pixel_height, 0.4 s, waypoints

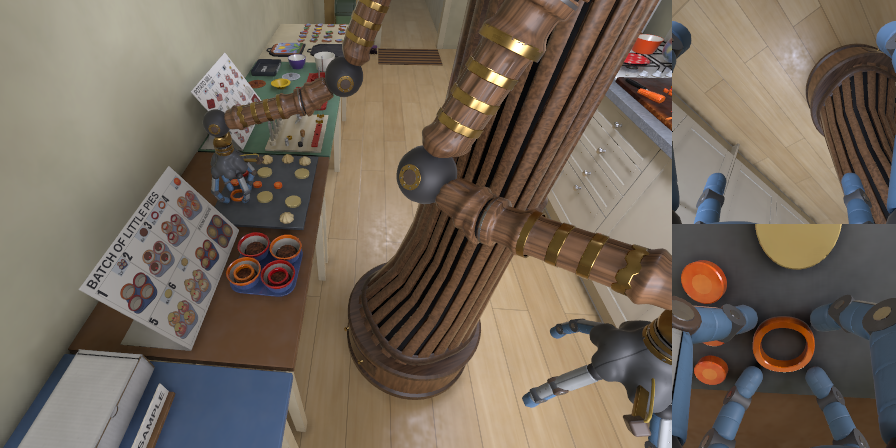R -376 809 949, 0 100 0, -71 0 -70, 72, tips 0 -46 179, 45 0 179, 0 46 179, -45 0 179. L 430 618 193, 0 100 0, -100 0 -10, 195, tips 0 110 179, 110 0 179, 0 -110 179, -110 0 179. Base. Camera 841, -1 72 70, 100 1 0

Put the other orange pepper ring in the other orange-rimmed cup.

R236192032500500500492t500505500i495500500m500495500r505500500 L593392223500502501500 B500501500
